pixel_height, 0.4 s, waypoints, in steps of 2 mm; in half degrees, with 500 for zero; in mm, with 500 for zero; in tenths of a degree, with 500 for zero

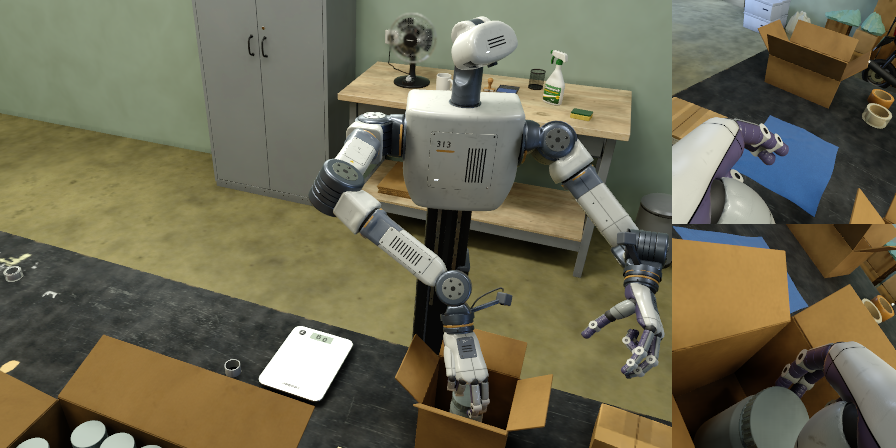R 257 925 831, 0 100 0, 16 0 -99, 60, tips 15 9 124, 24 84 125, 6 84 125, -10 43 55, -22 42 51. L 492 777 803, -69 67 -27, -37 0 93, 88, tips 15 4 124, 24 -98 125, 6 -98 125, -10 -41 66, -21 -39 60. Base. Camera 2036, 0 53 85, 100 1 0

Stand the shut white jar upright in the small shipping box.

R467395555500500500521t500489499i500510500m500510500r500498505l501498504 L608350629500500500501t500501500i500500500r500500500l500500500 B500500500
